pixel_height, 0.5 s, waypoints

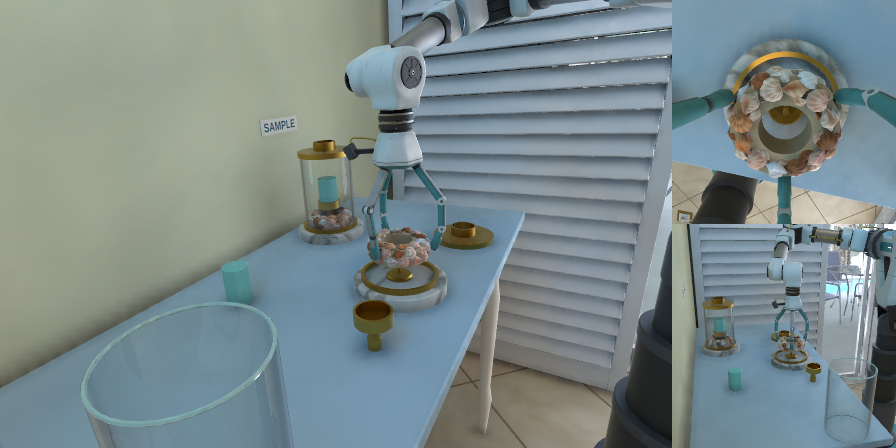R 95 274 653, 0 100 0, 73 0 69, 112, tips 0 -62 200, 55 31 200, -53 31 200. Base. Camera 370, -2 33 94, 100 7 0

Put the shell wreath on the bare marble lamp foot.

R398246086500499500485t500516500i478486499m521487499 B500500500
